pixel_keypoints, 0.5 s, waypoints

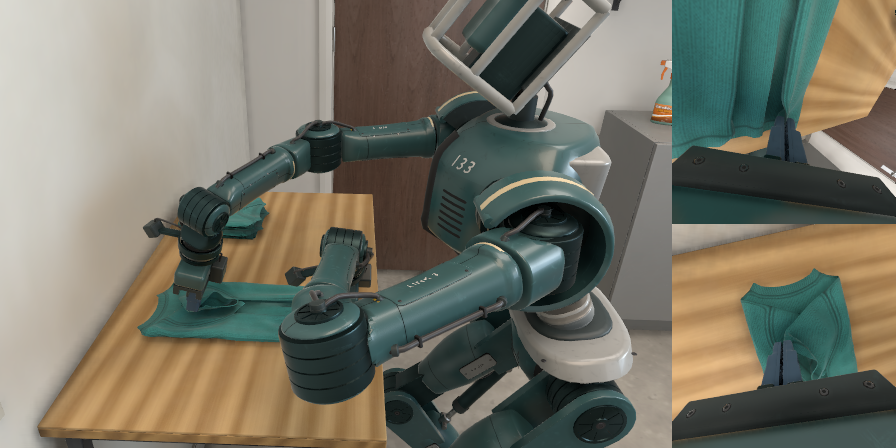R -250 138 951, -23 75 62, 10 -61 78, 1. L 18 130 1012, 3 44 90, 4 -90 44, 2. Base. Camera 1373, 1 -89 -46

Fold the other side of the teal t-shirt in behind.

R365566504357639510360627505 L508583497509601500508614503
